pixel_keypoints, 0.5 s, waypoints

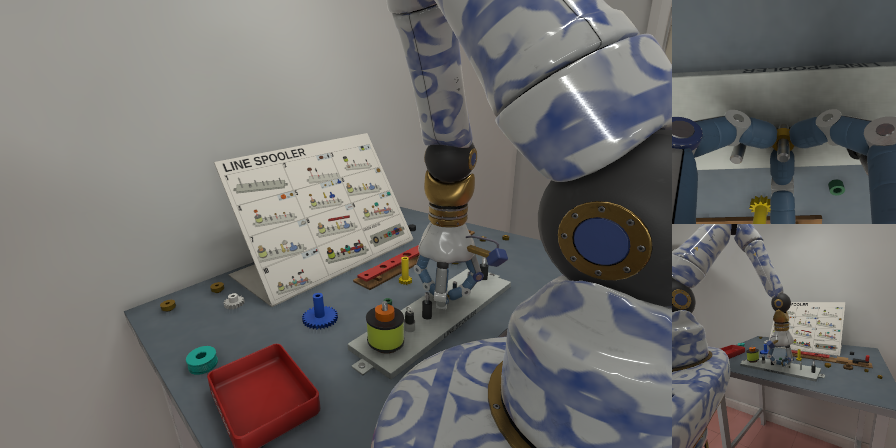R 189 133 651, 7 93 36, -99 11 -9, 12, tips 0 -15 132, 12 6 132, -12 6 132. Base. Camera 1185, -8 -94 -35

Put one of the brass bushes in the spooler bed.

R609526505612618504601620506t500503498i497498498m503498498 B500500500
